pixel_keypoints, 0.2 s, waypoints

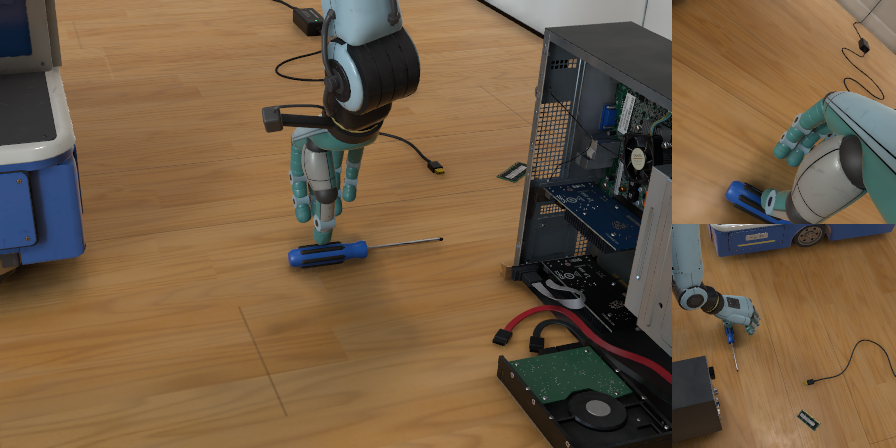R -24 -5 1129, -3 88 47, -29 -46 84, 36, tips 18 29 148, 25 83 149, 5 83 149, -15 84 145, -33 86 130. Camera 573, 3 -88 -47

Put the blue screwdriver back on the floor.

R480354501484508503473478500t500500500i500500500m500500500r500500500l500500500
